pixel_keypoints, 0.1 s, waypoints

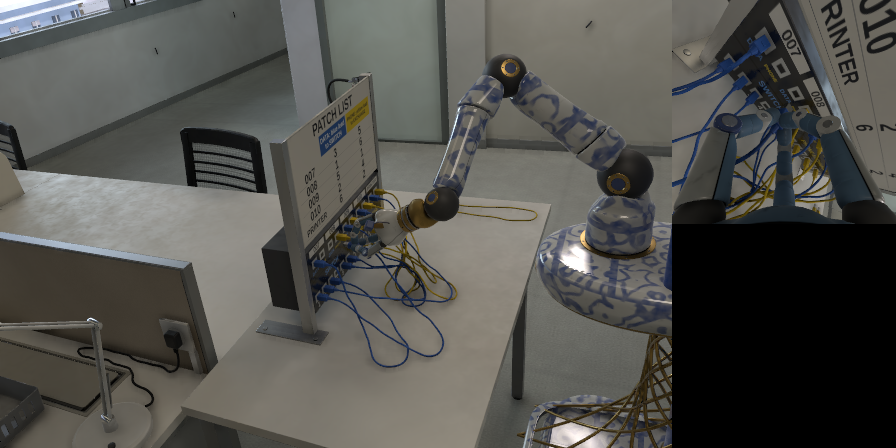R 48 44 1479, -71 34 61, 10 -81 58, 5, tips 0 -14 145, 3 0 141, -12 8 145. Base. Camera 938, -12 -87 -47

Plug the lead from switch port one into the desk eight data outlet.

R548502510511536508511520511t498521487i493494494m522479481 B500499500
